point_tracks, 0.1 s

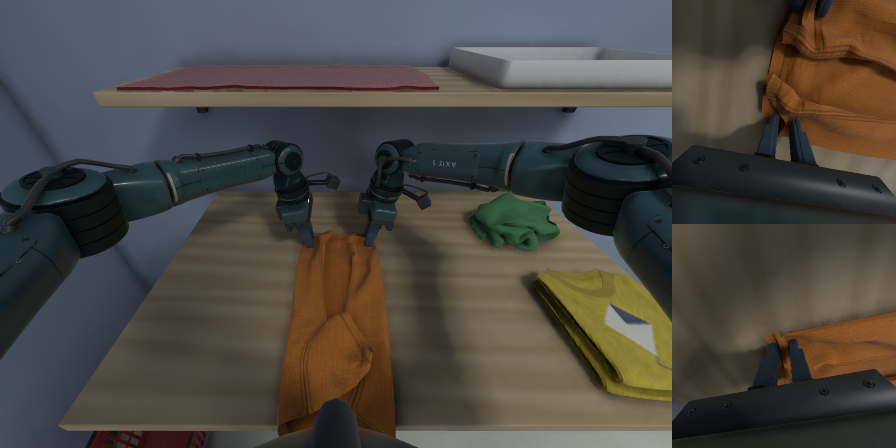R 77 34 621, -17 77 61, 1 62 -78, 16. L -63 36 620, 18 77 61, -1 62 -78, 16. Base. Head 0 38. Camera 1206, 0 -79 -61
0: (381.8, 195.0, 0.548)
1: (366.7, 232.3, 0.635)
2: (368.3, 242.3, 0.607)
10: (294.5, 196.3, 0.547)
11: (307.8, 243.5, 0.606)
12: (309.1, 233.2, 0.635)
base: (0.000, 0.000, 0.000)
head: (-0.002, 0.663)

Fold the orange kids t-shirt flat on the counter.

0: (381.7, 197.2, 0.548)
1: (366.8, 234.7, 0.634)
2: (368.2, 243.6, 0.609)
10: (294.6, 198.1, 0.549)
11: (307.9, 244.5, 0.609)
12: (309.1, 235.7, 0.634)
head: (-0.002, 0.662)
